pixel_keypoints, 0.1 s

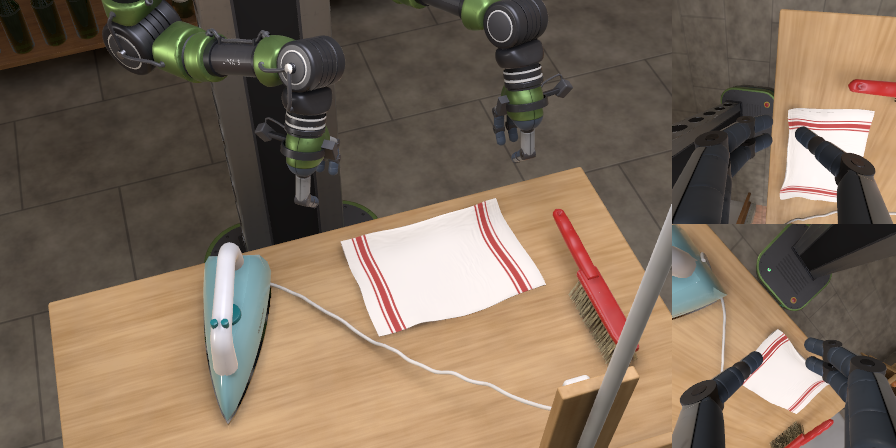R -27 -66 1455, 14 45 88, 33 -86 38, 46, tips 0 -32 146, 12 30 147, -12 31 147. L 298 -133 1534, 2 54 84, 28 81 -52, 24, tips 0 21 146, 12 -20 147, -12 -20 147. Camera 1299, -5 -61 -79

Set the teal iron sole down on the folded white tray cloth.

R415415464430491471457440461t500500500i500500500m500500500 L717302487710390486700364485t500500500i500500500m500500501
